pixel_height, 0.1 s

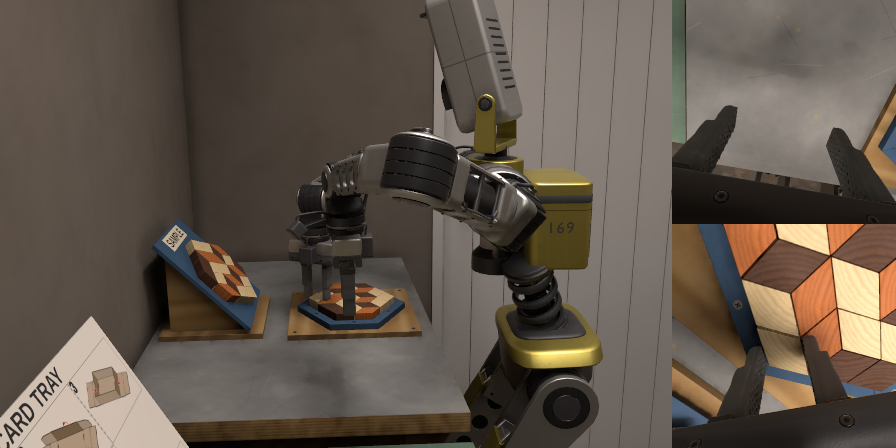R -51 485 1424, 1 100 0, 88 0 -48, 34. L 12 396 1125, 2 100 1, -3 -1 100, 80. Base. Camera 538, -1 23 97, 100 2 0

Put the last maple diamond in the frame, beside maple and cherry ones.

R316292053500500500512 L347298142
